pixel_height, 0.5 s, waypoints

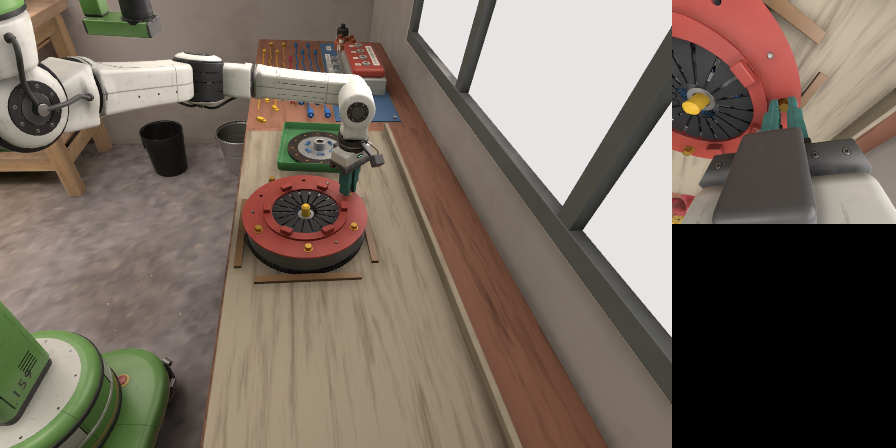R 64 582 768, 0 100 0, 68 0 73, 13. Base. Camera 696, 4 68 73, 100 -6 0

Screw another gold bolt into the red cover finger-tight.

R347187114500545500495 B500500500
